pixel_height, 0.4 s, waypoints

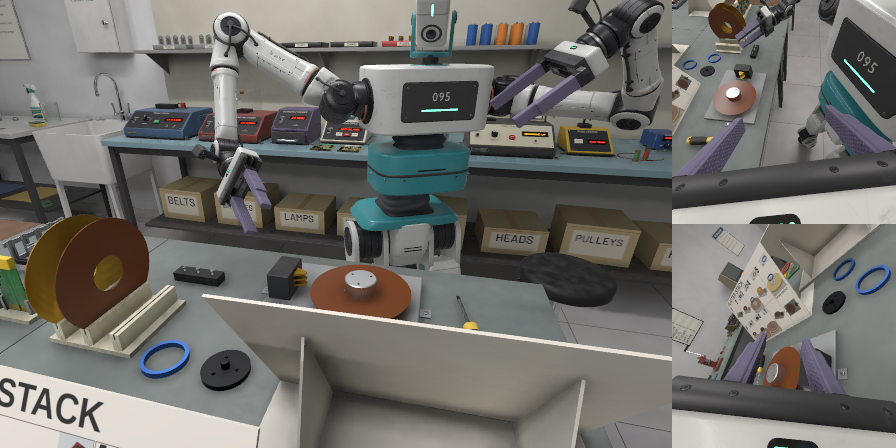R -159 292 684, 43 29 -86, -51 86 4, 55. L 359 109 811, -75 66 11, 4 -12 99, 128. Base. Camera 463, 0 41 91, 100 1 0

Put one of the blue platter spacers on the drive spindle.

R217218189509497532547 L507109354 B500500500
